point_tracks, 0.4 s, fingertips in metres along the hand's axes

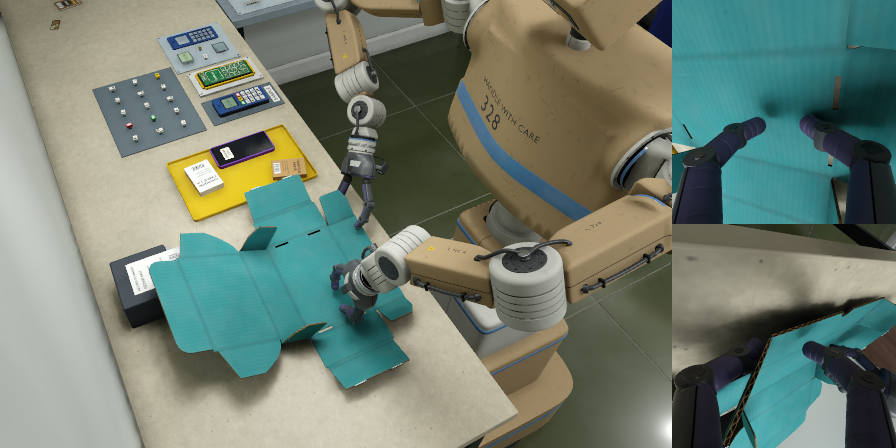R 32 -7 1318, -14 98 9, 64 17 -75, 34, tips 0 -26 146, 0 25 146. L 9 145 1199, -32 32 89, 34 92 -20, 30, tips 0 22 145, 0 -24 146. Base. Camera 1053, 2 -63 -78
0: (357.8, 164.9, 1.307)
1: (341.7, 217.6, 1.338)
2: (357.8, 221.6, 1.298)
3 thumb: (0.000, -0.026, 0.146)
4 index: (0.000, 0.025, 0.146)
10: (361.0, 282.4, 1.091)
11: (343.8, 308.1, 1.193)
12: (335.2, 284.4, 1.204)
13 thumb: (0.000, 0.022, 0.145)
14 index: (0.000, -0.024, 0.146)
base: (0.000, 0.000, 0.000)

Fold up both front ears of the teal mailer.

0: (333.3, 157.6, 1.294)
1: (333.4, 208.6, 1.353)
2: (344.7, 213.6, 1.307)
3 thumb: (0.000, -0.025, 0.146)
10: (361.3, 284.7, 1.096)
11: (344.8, 311.4, 1.198)
12: (335.1, 284.8, 1.209)
13 thumb: (0.000, 0.028, 0.147)
14 index: (0.000, -0.025, 0.146)
